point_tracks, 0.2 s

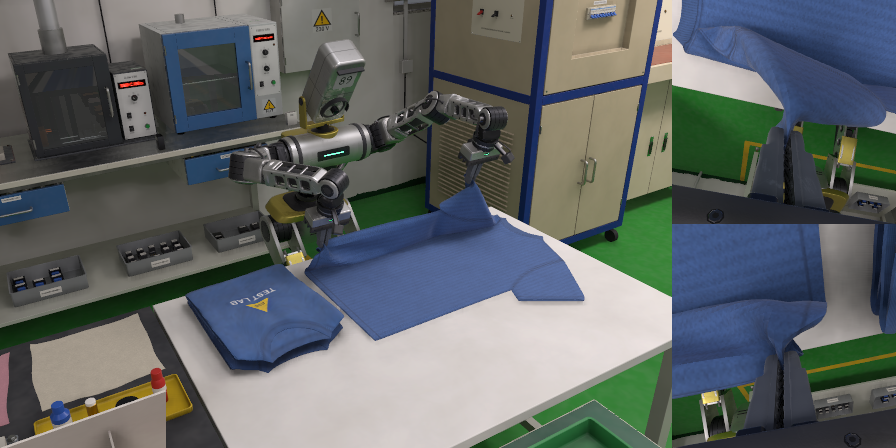R -36 48 1668, -15 70 70, -88 23 -42, 3. L 387 -132 1795, -14 71 69, -87 23 -43, 4. Base. Camera 854, -3 -90 -43
0: (327.7, 208.7, 1.584)
1: (325.2, 239.7, 1.672)
2: (317.6, 241.8, 1.663)
10: (481.9, 144.0, 1.713)
11: (466.0, 178.2, 1.790)
12: (472.4, 176.5, 1.800)
base: (0.000, 0.000, 0.000)

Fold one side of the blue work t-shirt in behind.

0: (325.9, 205.5, 1.588)
1: (323.4, 236.8, 1.676)
2: (316.3, 238.8, 1.667)
10: (478.6, 139.7, 1.721)
11: (463.0, 174.1, 1.798)
12: (469.3, 172.5, 1.808)
